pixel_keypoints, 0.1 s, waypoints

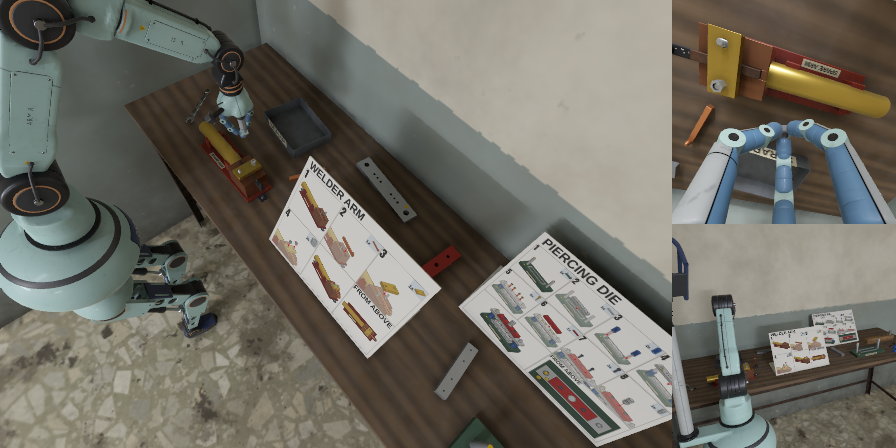R -278 -274 1043, -6 49 87, -44 -79 42, 8, tips 0 -11 146, 11 6 146, -11 6 146. Base. Camera 930, 6 -48 -88

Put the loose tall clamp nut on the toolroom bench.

R402288541408341538409334536t500509496i488492493m511495494 B500500500
